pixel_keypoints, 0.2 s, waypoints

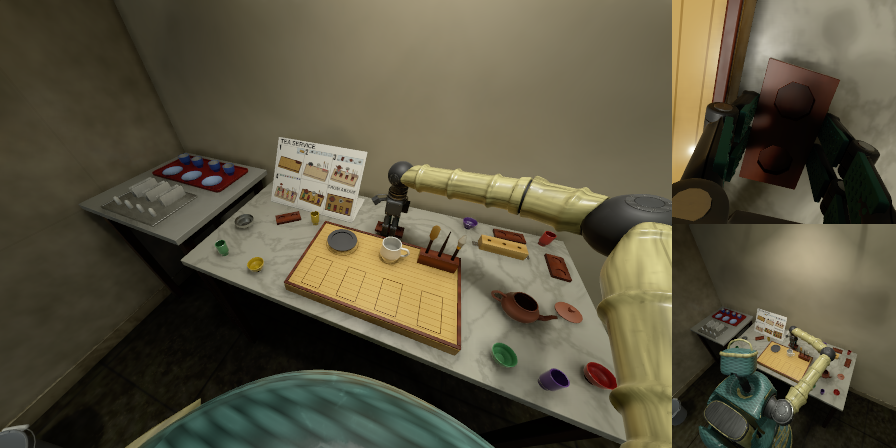R 214 11 883, 0 74 67, 39 -62 68, 54. Base. Camera 657, 0 -74 -67

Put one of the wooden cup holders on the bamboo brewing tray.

R557459480550505485554490477 B500500500
